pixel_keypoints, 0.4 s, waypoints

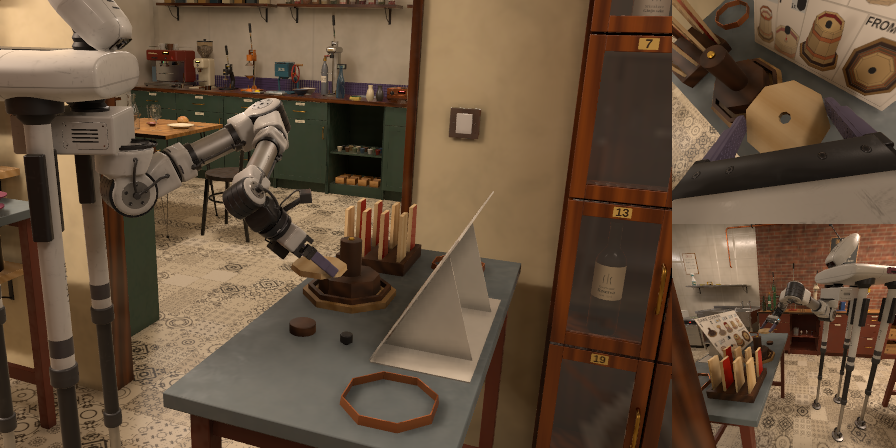R -36 79 1348, 63 58 52, 46 26 -85, 108. Base. Camera 587, 3 -96 -27

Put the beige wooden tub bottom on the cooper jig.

R461458550487496542510518549 B500500500
